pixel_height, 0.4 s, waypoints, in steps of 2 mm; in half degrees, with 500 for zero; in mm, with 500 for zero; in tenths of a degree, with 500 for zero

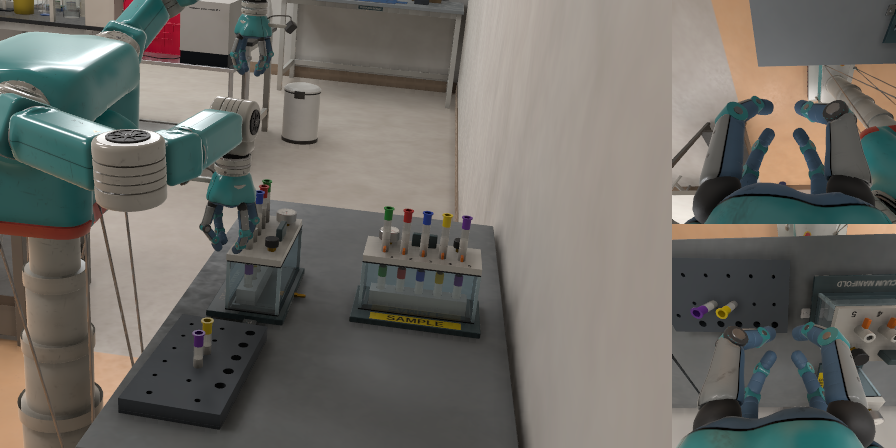R -137 555 1337, 0 100 0, 81 0 59, 29, tips 0 -21 123, 21 0 123, 0 21 123, -22 0 123. L -167 386 1989, -1 100 0, 59 0 -81, 36, tips 0 25 123, 25 0 123, 0 -25 123, -25 0 123. Base. Camera 1555, 3 36 93, 100 -8 0

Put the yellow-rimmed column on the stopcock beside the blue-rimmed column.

R207307464499501501501t500500500i500500500m500500500r500500500 L250068585500500500499t500500500i500500500m500500500r500500500 B500500500
